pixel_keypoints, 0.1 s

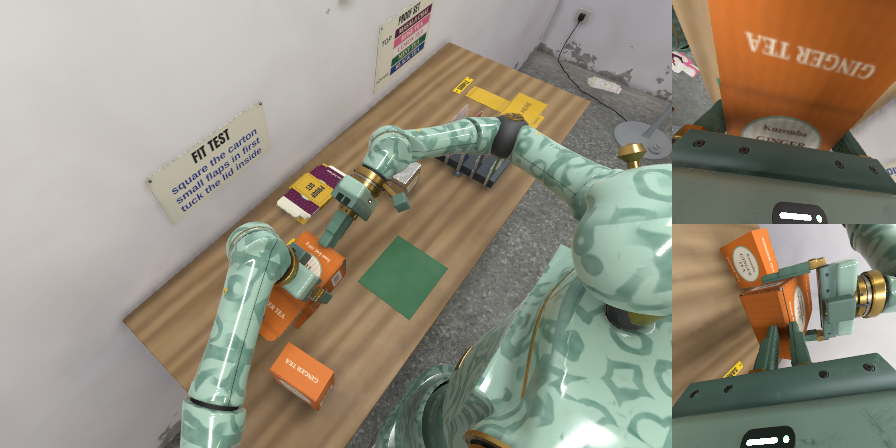R -15 33 722, -56 83 0, -31 -21 -93, 15. L -61 107 732, 24 31 92, -76 -53 37, 103. Base. Camera 847, 0 -55 -83

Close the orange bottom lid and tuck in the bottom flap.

R524450504493532508484523484 L444562500446555499490609502
